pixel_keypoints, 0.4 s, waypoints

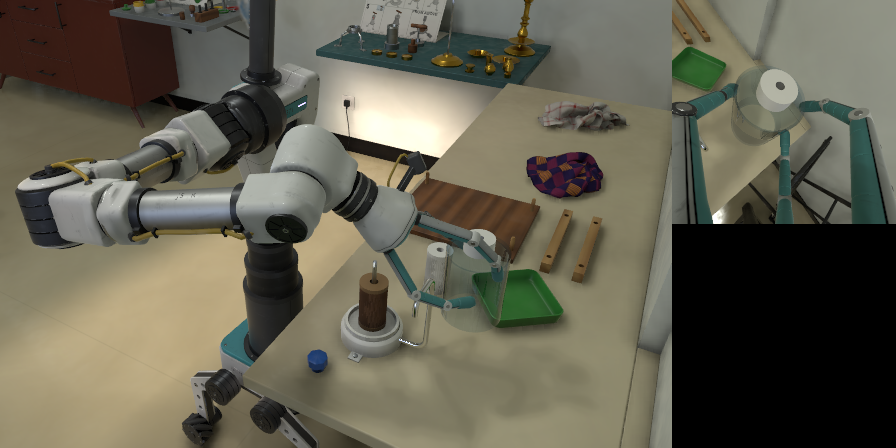R 195 76 793, 79 50 35, 2 55 -83, 78, tips 0 -76 201, 25 17 199, -26 17 201. Camera 806, 0 -84 -55

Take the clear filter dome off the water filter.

R598602511659639489667704505t500518502i498491499m503491499
